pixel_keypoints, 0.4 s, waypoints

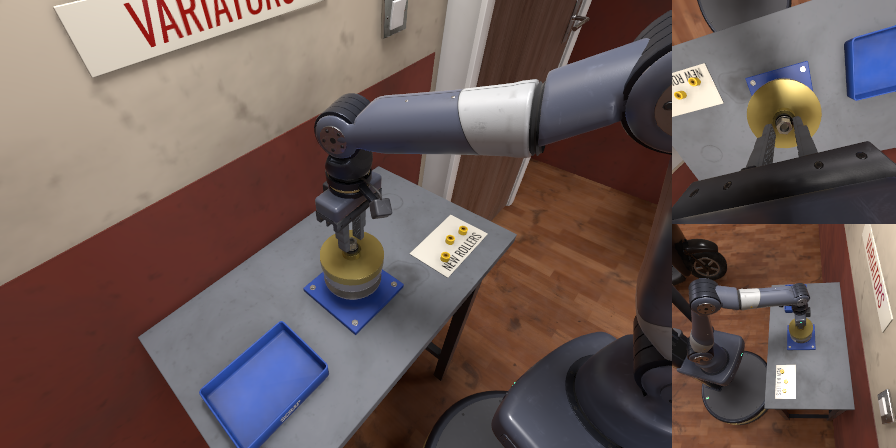R 27 26 638, 6 70 71, -67 55 -49, 28. Camera 631, -6 -70 -71

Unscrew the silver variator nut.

R512444505526521486502523522
